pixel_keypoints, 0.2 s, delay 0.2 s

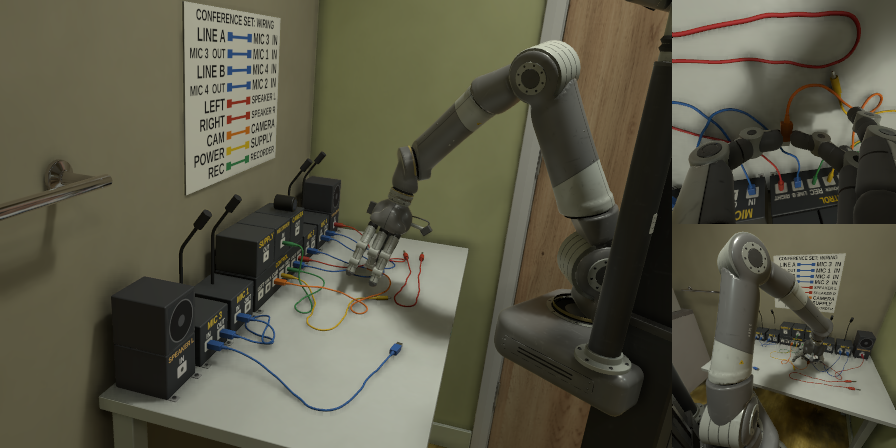R 93 106 1415, -34 91 23, -31 12 -94, 8, tips 0 -13 158, 30 92 177, 0 18 162, -30 92 177. Camera 574, 7 -95 -30

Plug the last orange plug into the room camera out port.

R561515505545578502542580507t500508495i500502499m500483490r500502499
